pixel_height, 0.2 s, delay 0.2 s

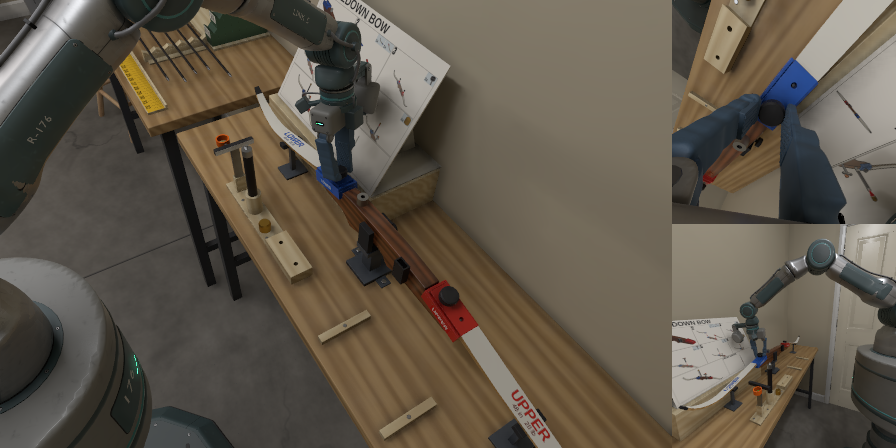R 33 677 741, 11 98 -17, 57 8 82, 30. Base. Camera 843, 2 76 66, 100 -3 0

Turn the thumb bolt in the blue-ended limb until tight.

R345169169512610481471 B500500500
